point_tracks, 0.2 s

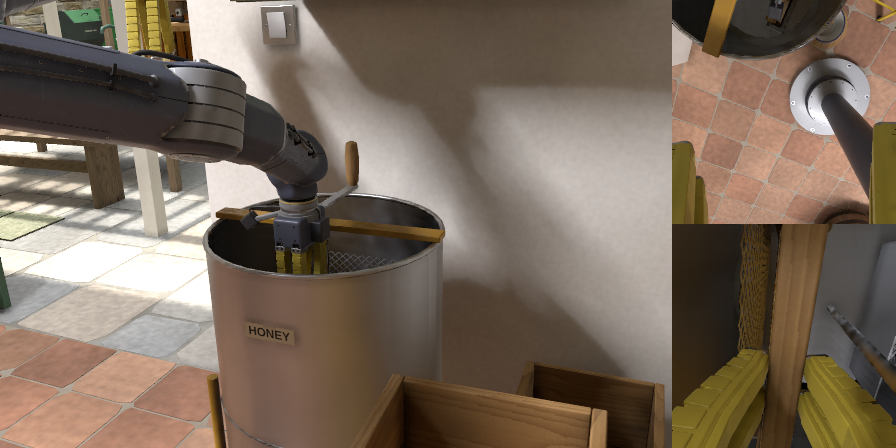R -53 124 1174, 5 94 33, 43 -32 84, 21. L -283 -257 1058, 4 94 33, 9 33 -94, 110. Camera 751, -4 -94 -33
0: (299.7, 229.5, 1.134)
1: (298.7, 299.5, 1.156)
2: (309.7, 289.8, 1.191)
10: (143.2, -23.5, 1.018)
11: (146.8, 62.5, 0.997)
12: (160.0, 54.4, 1.119)

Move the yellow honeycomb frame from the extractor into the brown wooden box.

0: (298.3, 204.0, 1.118)
1: (299.4, 273.6, 1.147)
2: (306.1, 268.3, 1.168)
10: (143.2, -23.6, 1.018)
11: (146.8, 62.5, 0.997)
12: (160.0, 54.3, 1.119)
